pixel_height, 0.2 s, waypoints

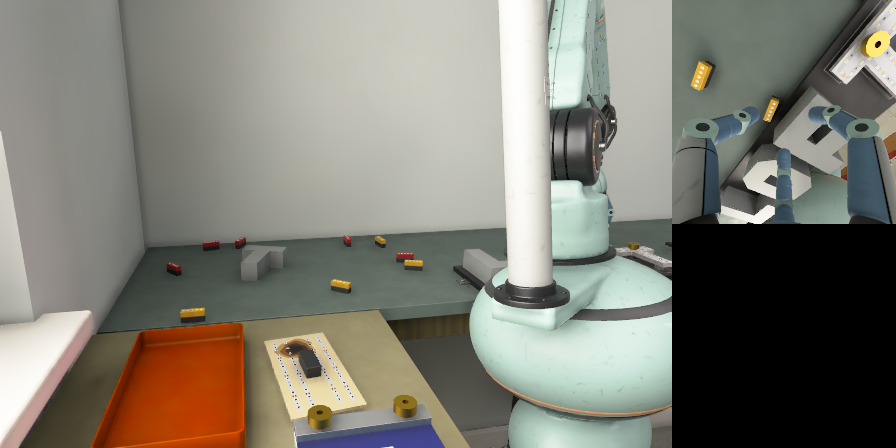R 581 297 1095, 1 100 0, 29 0 -96, 64, tips 0 -40 147, 35 20 147, -34 20 147. Base. Camera 381, 0 25 97, 100 0 0

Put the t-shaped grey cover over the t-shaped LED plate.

R555228084500487501500t500500500i500500500m500500500 B500500500
